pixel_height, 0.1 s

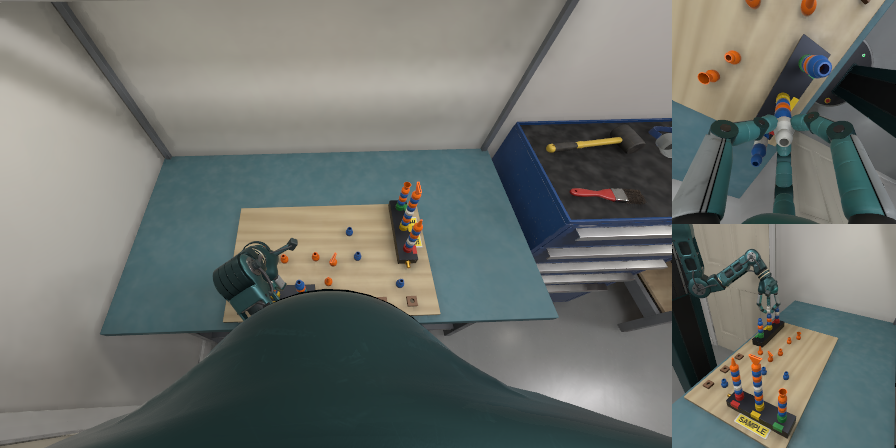R -176 706 247, 0 100 0, 6 0 -100, 18, tips 0 -18 151, 15 9 151, -14 8 151. Base. Camera 867, 0 86 51, 100 0 0

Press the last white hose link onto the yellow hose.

R268283150500500500503t500527483i465480472m535480471 B500500500
